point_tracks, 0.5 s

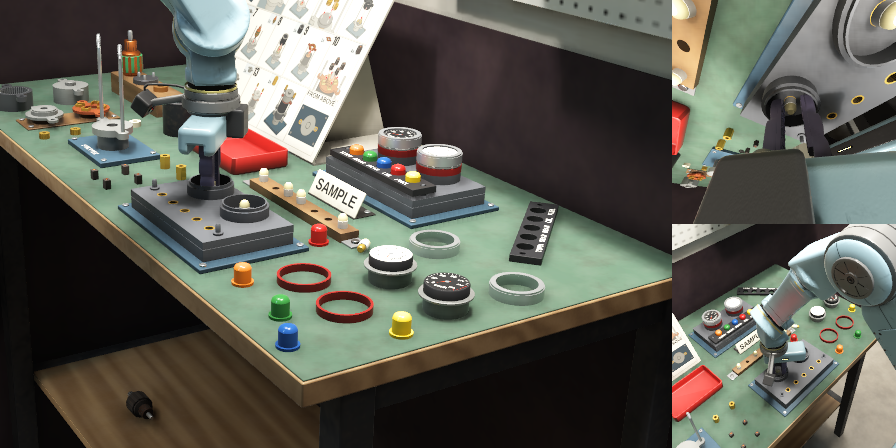R -153 -56 1383, -3 93 37, -13 36 -92, 17. Camera 496, 3 -93 -36
0: (210.0, 82.8, 1.339)
1: (214.2, 172.9, 1.400)
2: (207.1, 182.5, 1.366)

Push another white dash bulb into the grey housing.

0: (210.8, 72.5, 1.335)
1: (214.7, 163.6, 1.395)
2: (208.0, 172.4, 1.363)
